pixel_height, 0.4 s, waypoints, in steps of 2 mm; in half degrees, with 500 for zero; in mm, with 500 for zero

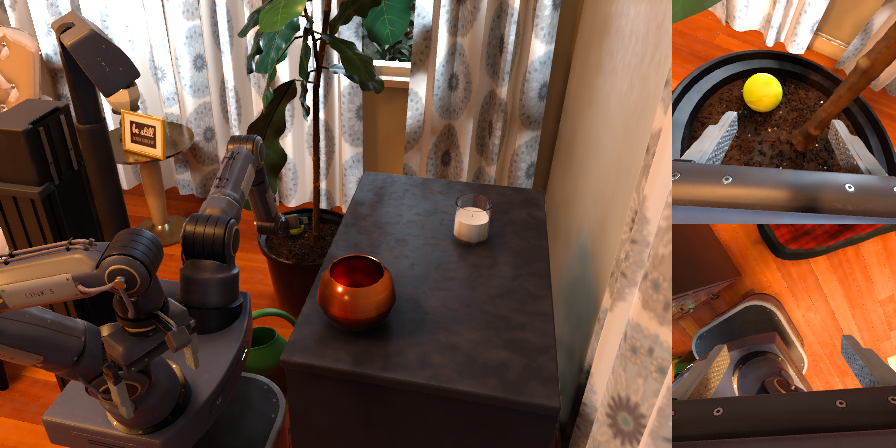R -269 683 636, 0 100 0, -63 0 -78, 110. L -167 1130 1783, 23 50 83, 96 -25 -11, 90. Camera 1494, -1 54 84, 100 1 0

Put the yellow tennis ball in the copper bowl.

R159383406 L291222153496491501500
